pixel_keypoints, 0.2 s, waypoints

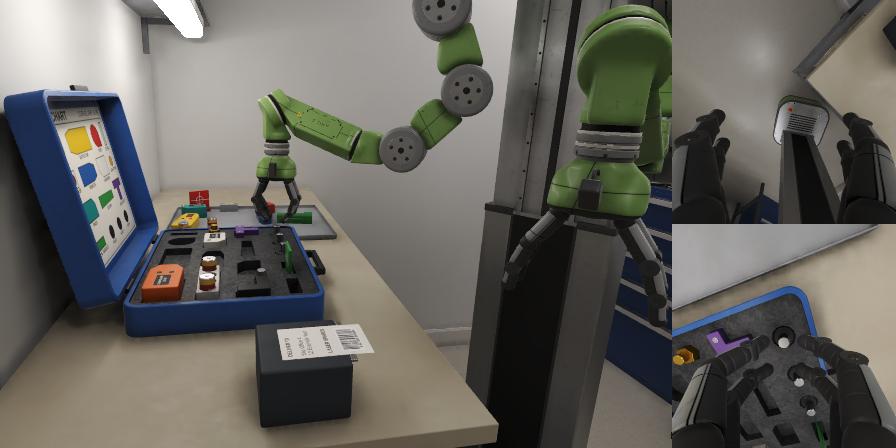R -146 -21 1127, -4 97 26, 99 6 -9, 30, tips 19 -23 147, 18 23 147, -18 21 146, -18 -21 146. L 278 75 522, -3 97 26, -80 -18 57, 126, tips 18 74 147, 18 -74 147, -18 -74 147, -18 74 147. Base. Camera 1225, 3 -97 -26

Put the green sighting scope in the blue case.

R443400531433469536453473526t500499500i500500500m500501500r500499500 L760442500676574500818624500 B500500500
